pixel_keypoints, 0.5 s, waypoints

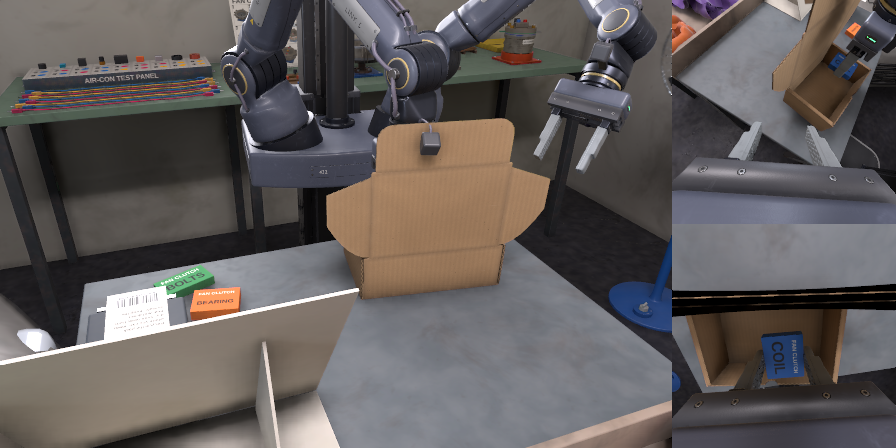R 115 -20 852, 1 88 47, -97 11 -20, 49. L 361 -106 849, -46 89 1, -71 -38 59, 60. Base. Camera 495, -1 -88 -47

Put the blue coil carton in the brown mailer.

R581453553600546548554552552 L757301500 B500500500
